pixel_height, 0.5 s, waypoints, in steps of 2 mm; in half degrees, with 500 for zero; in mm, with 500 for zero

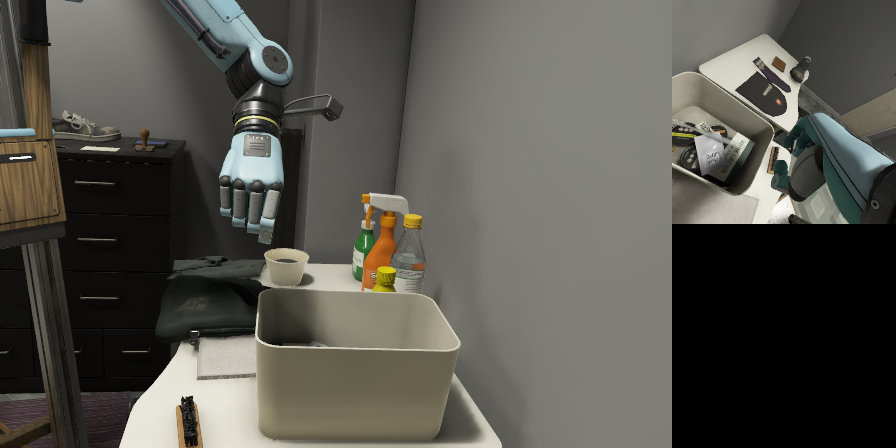R -76 217 678, 0 100 -1, 12 -1 -99, 11, tips 18 29 106, 18 66 108, 6 44 74, -10 40 66, -21 39 59. Camera 1166, 2 27 96, 100 -8 0

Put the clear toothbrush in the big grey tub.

done
